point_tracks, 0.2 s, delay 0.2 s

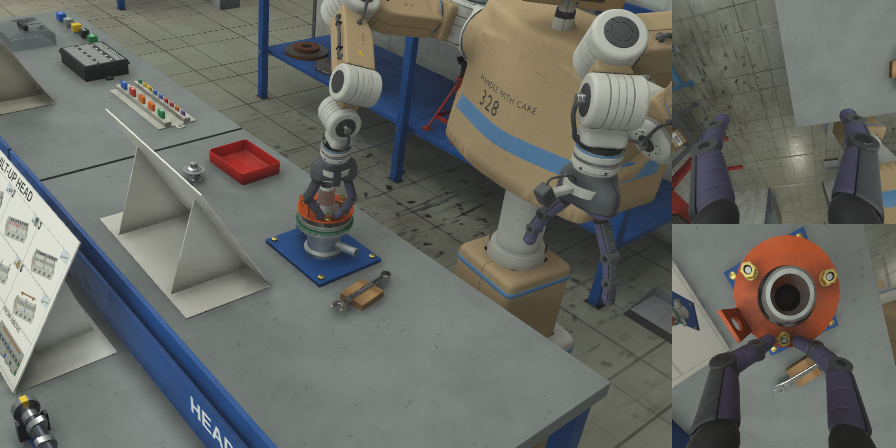R -14 -24 1586, -9 74 67, 98 -4 18, 19, tips 0 -18 146, 0 17 147. L 313 53 1040, -6 84 53, -50 -49 72, 126, tips 0 75 146, 0 -74 147. Base. Camera 961, 6 -84 -53
0: (333.2, 165.7, 1.505)
1: (318.8, 212.0, 1.583)
2: (337.6, 211.2, 1.589)
3: (0.000, -0.018, 0.146)
4: (0.000, 0.017, 0.147)
10: (588.5, 185.1, 0.975)
11: (530.5, 235.2, 1.092)
12: (608.0, 292.4, 0.987)
13: (0.000, 0.075, 0.146)
14: (0.000, -0.074, 0.147)
base: (0.000, 0.000, 0.000)

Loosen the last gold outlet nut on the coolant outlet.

0: (333.0, 166.1, 1.507)
1: (323.4, 212.2, 1.585)
2: (333.0, 211.7, 1.589)
3: (0.000, -0.013, 0.146)
4: (0.000, 0.011, 0.147)
10: (588.2, 185.0, 0.976)
11: (530.3, 235.3, 1.092)
12: (607.8, 292.4, 0.987)
